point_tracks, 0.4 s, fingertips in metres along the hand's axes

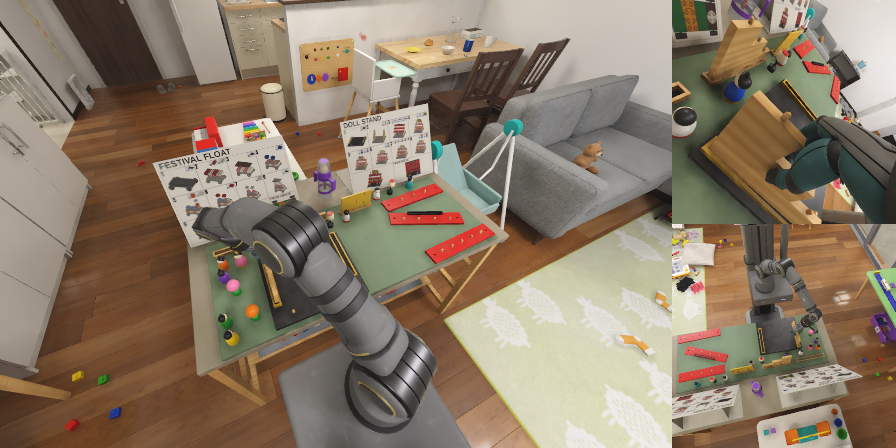R -207 105 749, -8 73 68, 92 -21 33, 8, tips 12 28 105, 17 49 105, 3 50 105. Base. Camera 728, 0 -67 -74
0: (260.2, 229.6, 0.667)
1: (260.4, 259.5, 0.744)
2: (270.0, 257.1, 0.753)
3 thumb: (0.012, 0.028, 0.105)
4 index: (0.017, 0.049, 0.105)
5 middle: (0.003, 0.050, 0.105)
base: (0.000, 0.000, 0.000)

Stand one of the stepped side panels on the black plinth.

0: (254.8, 235.9, 0.662)
1: (260.0, 262.9, 0.747)
2: (266.8, 260.8, 0.753)
3 thumb: (0.014, 0.035, 0.103)
4 index: (0.017, 0.044, 0.104)
5 middle: (0.003, 0.047, 0.104)
